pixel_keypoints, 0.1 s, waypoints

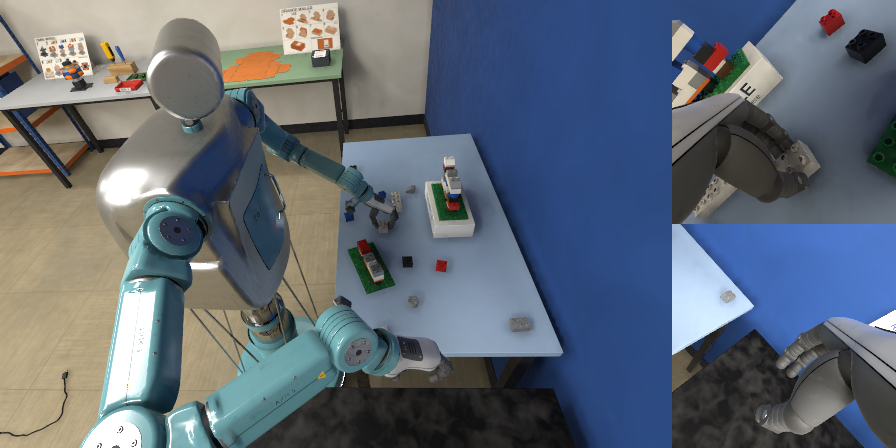R 137 264 619, 12 70 70, 99 -15 -2, 47, tips 15 16 124, 21 78 125, 4 78 125. L 169 3 1247, 11 70 71, -99 3 12, 26, tips 16 -25 124, 21 -66 126, 4 -66 126. Base. Camera 926, -11 -70 -70

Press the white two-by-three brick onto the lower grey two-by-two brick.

R579672501556724500597715501t500500500i500500500 L541460421537501424547500428t503474492i499517494m500509497 B501500500
